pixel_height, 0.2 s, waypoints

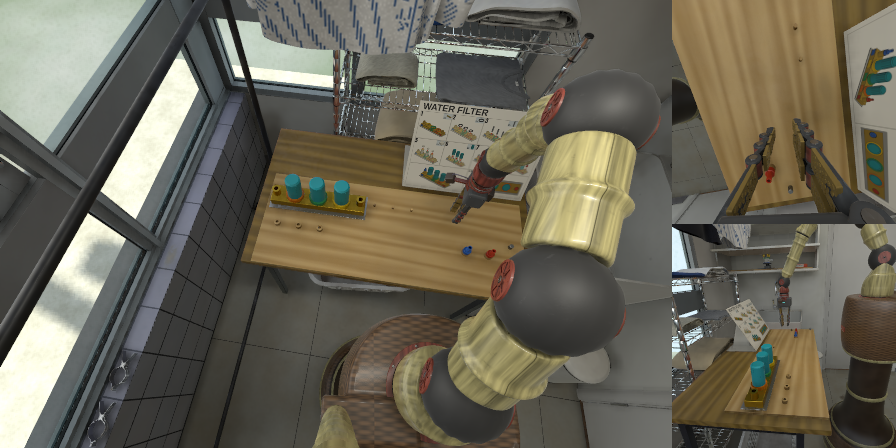R 396 922 488, -1 100 0, 32 0 95, 28. Base. Camera 1070, 0 90 44, 100 0 0

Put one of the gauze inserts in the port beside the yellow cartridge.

R472217139500502499500 B501501500
